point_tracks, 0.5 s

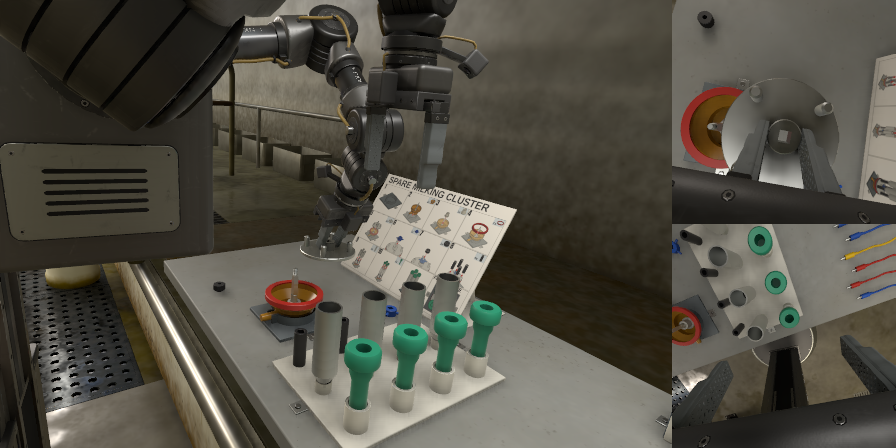R 77 -70 535, -8 96 28, 44 29 -85, 110. L -15 39 929, -33 71 62, 83 -10 55, 31. Base. Camera 460, 7 -96 -29
0: (407.8, 67.1, 0.501)
1: (369.7, 159.6, 0.590)
2: (428.4, 178.1, 0.480)
10: (346.9, 199.8, 0.854)
11: (337.8, 239.4, 0.943)
12: (318.2, 242.2, 0.915)
base: (0.000, 0.000, 0.000)

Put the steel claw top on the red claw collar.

0: (407.9, 66.9, 0.500)
1: (369.8, 159.6, 0.590)
2: (428.4, 178.1, 0.479)
10: (316.9, 203.4, 0.808)
11: (308.3, 244.7, 0.895)
12: (291.4, 247.3, 0.872)
